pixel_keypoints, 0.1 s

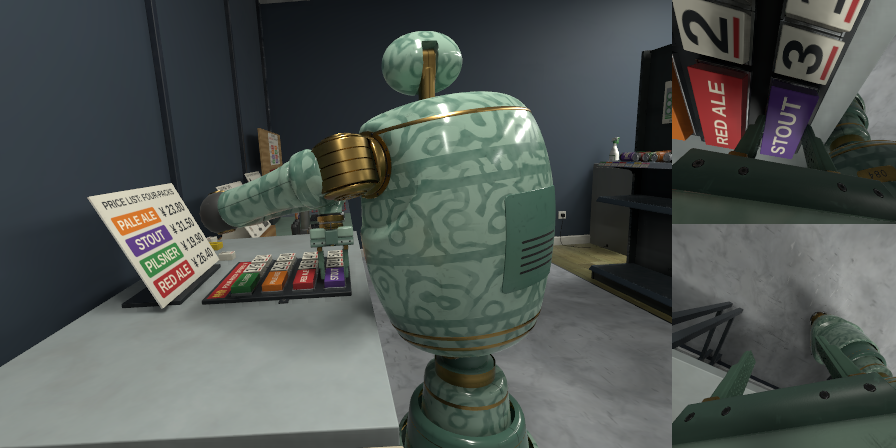R 326 -69 1316, 7 98 18, 69 8 -72, 85. L -4 130 981, 7 100 -2, 100 -7 -2, 49. Base. Camera 1188, -7 -98 -18

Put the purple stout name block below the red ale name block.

R591418500579468500605470500 L494505500513571501482574501 B500500500
